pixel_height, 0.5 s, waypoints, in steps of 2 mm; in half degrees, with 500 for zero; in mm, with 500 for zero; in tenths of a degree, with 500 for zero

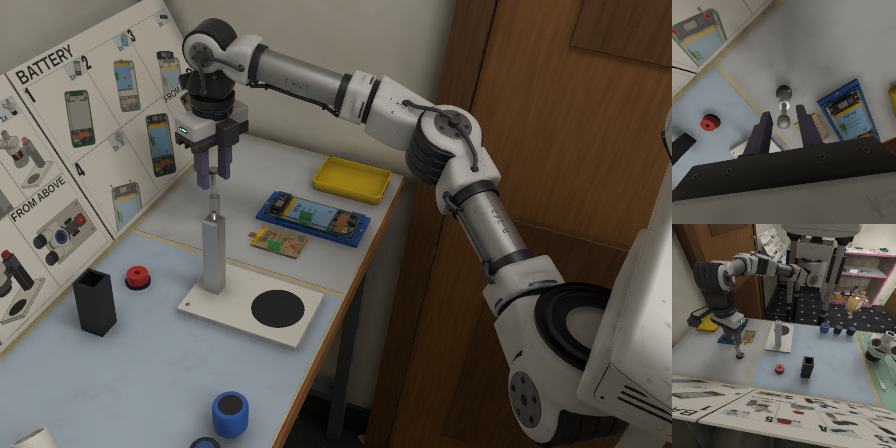R -142 612 904, 0 100 0, 65 0 76, 34. Base. Camera 1577, 6 61 79, 100 -10 0

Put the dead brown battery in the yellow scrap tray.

R234156508496491503483 B500500500
